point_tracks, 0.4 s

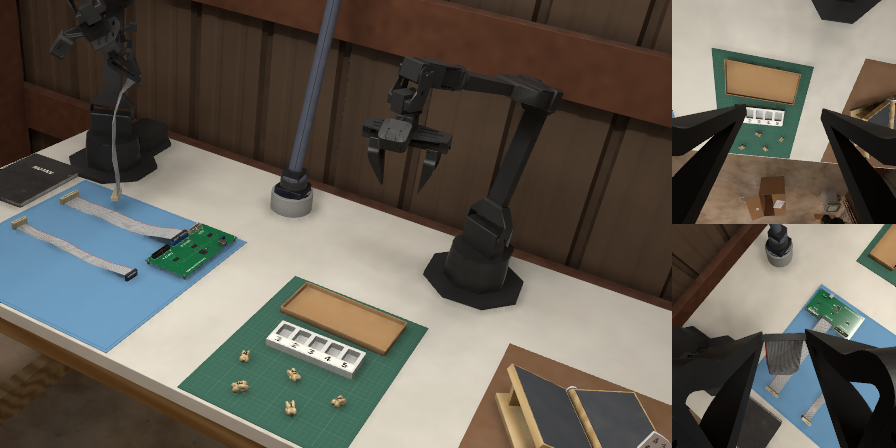R -413 -306 1542, 39 71 58, 24 53 -81, 37. L 114 -73 1326, -9 88 48, 94 24 -26, 66. Camera 1692, 12 -86 -50
0: (100.3, 22.8, 1.472)
1: (133.5, 68.6, 1.565)
2: (134.2, 78.8, 1.519)
10: (408.5, 117.8, 1.269)
11: (422.9, 187.3, 1.315)
12: (376.2, 176.5, 1.338)

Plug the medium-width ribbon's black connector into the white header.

0: (98.5, 21.3, 1.508)
1: (134.1, 69.1, 1.587)
2: (127.5, 78.1, 1.543)
10: (408.4, 117.8, 1.269)
11: (422.8, 187.4, 1.315)
12: (376.1, 176.5, 1.338)
